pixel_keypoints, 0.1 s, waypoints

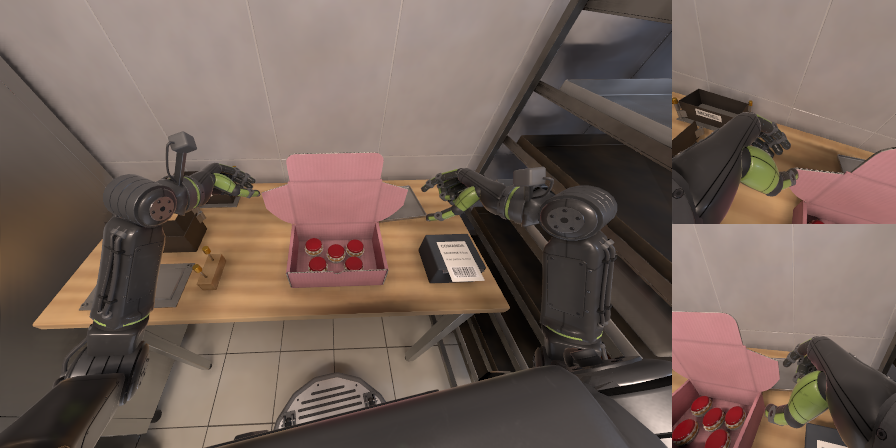R 205 -49 491, -67 33 67, 6 -87 48, 40, tips 15 9 124, 15 85 125, 6 44 74, -10 40 66, -21 39 59. L -200 -87 529, 67 13 73, 50 65 -57, 28, tips 15 -25 124, 21 -69 125, 4 -68 125, -12 -69 122, -28 -71 109. Base. Head -11 49. Camera 555, 0 -66 -75

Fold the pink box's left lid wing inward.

R643425553584470542586440554t500500500i500500500m500500499r500500500l500500499 L359420500419453496413434504t500499500i500500501m500500501r500500500l500500500 B501500500 E501500
